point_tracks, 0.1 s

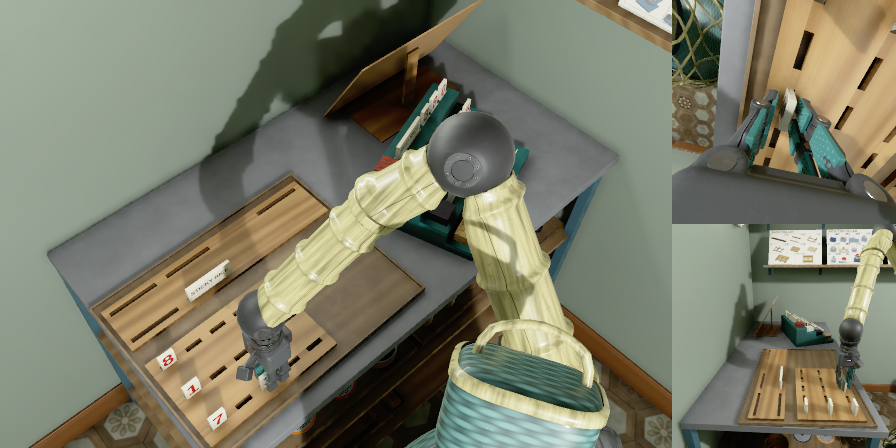R -129 296 1397, 0 61 79, -68 -58 45, 25. Base. Camera 1337, 0 -60 -80
0: (265.8, 343.3, 1.302)
1: (277.8, 379.5, 1.387)
2: (263.4, 364.1, 1.407)
base: (0.000, 0.000, 0.000)

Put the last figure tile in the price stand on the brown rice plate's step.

0: (265.8, 343.3, 1.301)
1: (277.9, 379.5, 1.387)
2: (263.4, 364.1, 1.407)
